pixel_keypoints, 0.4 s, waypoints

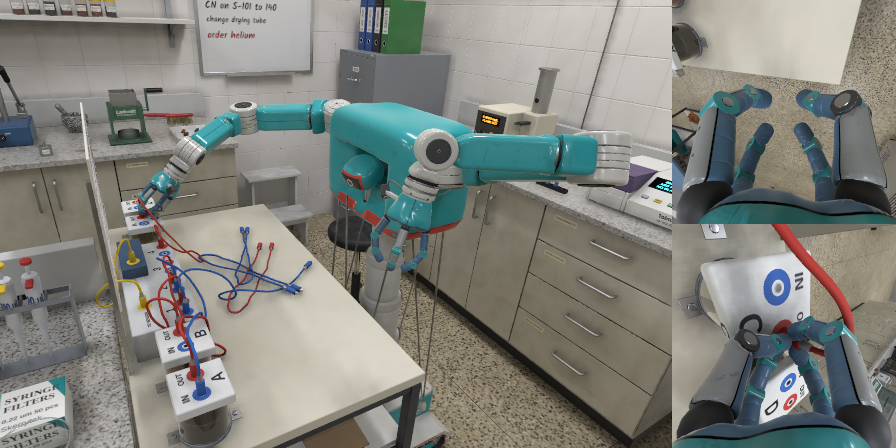R -545 -35 1234, -59 80 0, -79 -58 20, 2, tips 0 0 118, 13 0 121, 0 16 121, -6 0 121. L 105 67 794, -30 91 27, 24 -21 95, 34, tips 0 24 123, 23 0 123, 0 -24 123, -23 0 123. Base. Camera 649, 4 -90 -44

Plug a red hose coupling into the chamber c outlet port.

R336432501312484502309479501t500525473i461500458m500459458r540500449 L577463499556546503553561496t500500500i500500500m500500500r500500500 B500500500
